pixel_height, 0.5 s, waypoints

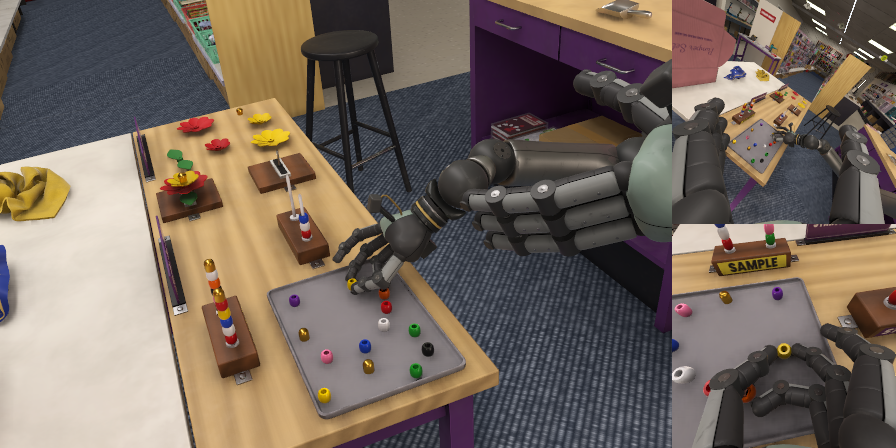R -45 646 850, -79 60 -15, -21 -3 98, 15, tips 0 -17 145, 23 49 147, 0 16 148, -23 -22 98. L 134 235 448, -63 15 76, 66 -41 63, 126, tips 0 76 145, 23 -74 147, 0 -74 147, -23 -74 147. Base. Camera 668, -7 53 85, 99 12 0

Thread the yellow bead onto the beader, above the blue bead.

R356278023500500500485t500503497i500500500m500493498r500500500 L544150433500500500500 B500500500
